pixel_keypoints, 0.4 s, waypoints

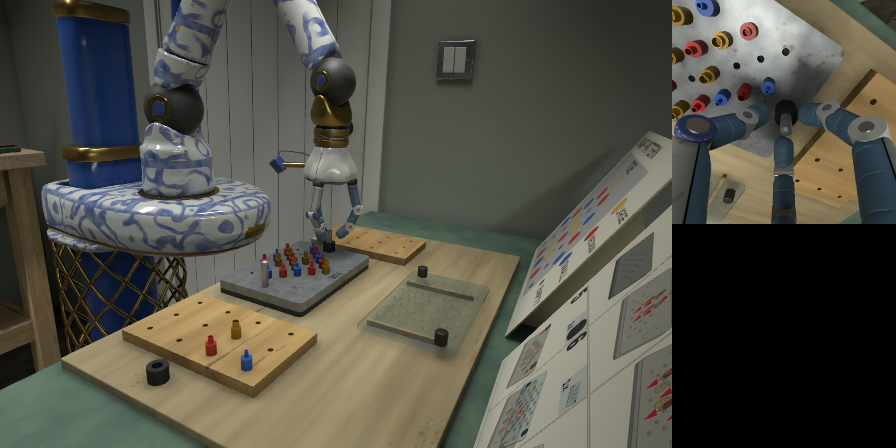R -14 11 771, -4 96 28, 49 -23 84, 27, tips 0 -22 147, 19 11 147, -19 11 146. Base. Camera 301, 3 -96 -28

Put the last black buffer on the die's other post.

R448405300436533300457519318t500499500i500499500m500500500 B500500500
